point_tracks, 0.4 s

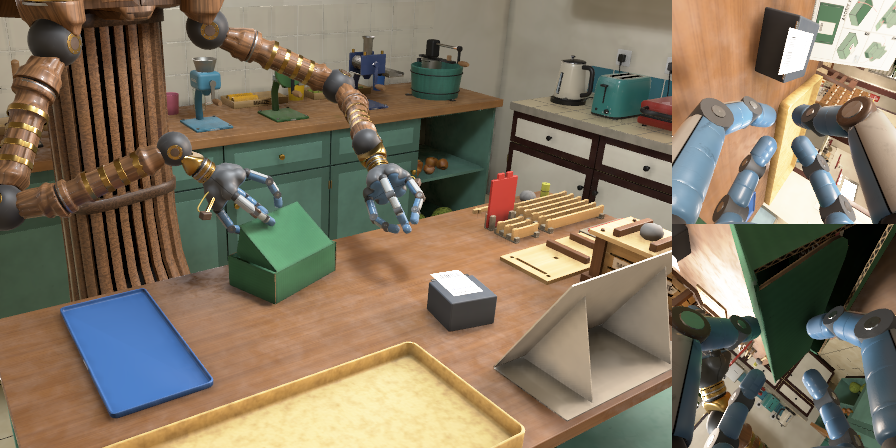R -180 -21 1697, 72 56 41, -30 -28 91, 66, tips 0 -43 179, 43 0 179, 0 43 179, -43 0 179. L 171 -4 1674, 30 77 -56, 90 -43 -10, 30, tips 0 25 179, 24 0 179, 0 -24 179, -25 0 179. Base. Camera 807, 2 -92 -39
0: (227.1, 187.5, 1.648)
1: (267.8, 219.4, 1.658)
2: (261.0, 210.3, 1.736)
3: (0.000, -0.043, 0.179)
4: (0.043, 0.000, 0.179)
5: (0.000, 0.043, 0.179)
6: (-0.043, 0.000, 0.179)
10: (386.3, 186.2, 1.741)
11: (411.8, 217.4, 1.672)
12: (393.9, 225.8, 1.677)
13: (0.000, 0.025, 0.179)
14: (0.024, 0.000, 0.179)
15: (0.000, -0.024, 0.179)
16: (-0.025, 0.000, 0.179)
base: (0.000, 0.000, 0.000)

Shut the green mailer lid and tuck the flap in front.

0: (226.9, 187.5, 1.648)
1: (267.6, 219.2, 1.658)
2: (261.0, 210.3, 1.735)
3: (0.000, -0.041, 0.178)
4: (0.041, -0.001, 0.178)
10: (404.5, 206.2, 1.716)
11: (431.6, 233.6, 1.633)
12: (414.9, 245.2, 1.645)
14: (0.025, 0.000, 0.178)
15: (0.000, -0.025, 0.178)
